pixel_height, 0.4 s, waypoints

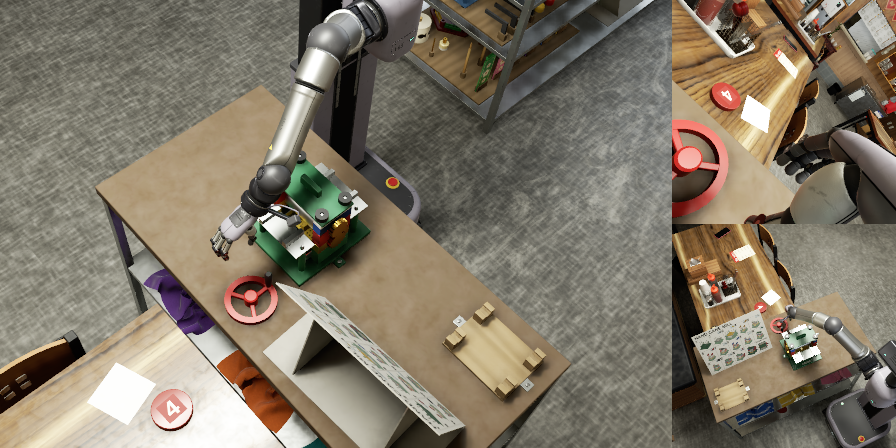R -123 1516 912, -2 100 0, -82 -2 -58, 52, tips 13 7 105, 18 71 105, 4 72 105, -11 72 102. Base. Camera 1646, 5 84 54, 100 -6 0

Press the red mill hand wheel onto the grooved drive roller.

R247276096500443498499t500500500i500500500m500500500r500500500 B500500500
